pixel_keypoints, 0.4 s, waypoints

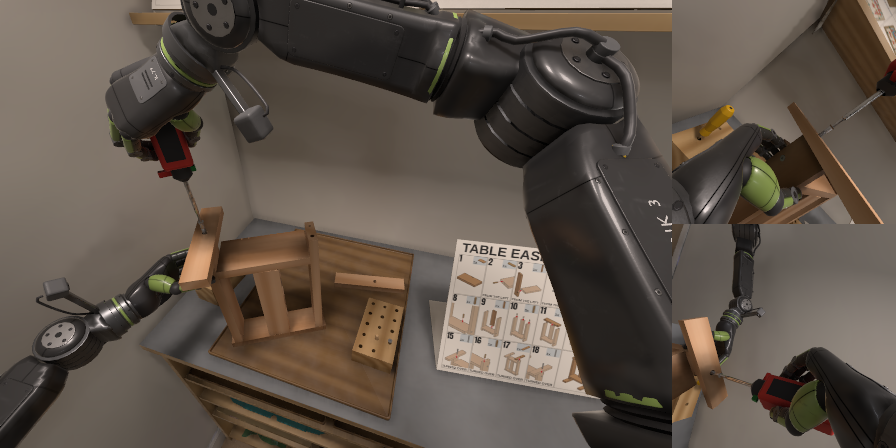R -237 -111 389, -30 17 94, -86 37 -35, 35, tips 13 21 124, 20 71 125, 4 71 125, -13 69 121, -28 68 109. L -243 82 524, 97 -14 17, 22 60 -76, 53, tips 15 -14 124, 21 -82 125, 3 -82 126, -12 -82 122, -27 -77 109. Base. Head -13 38. Camera 639, 0 -79 -61

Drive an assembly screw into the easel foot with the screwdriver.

R307320523353387510323399525t509557466i501468488m501483494r501491497l501498500 L305578500372579512376547491t505448479i499530493m501518496r500508499l500500500 B500500500
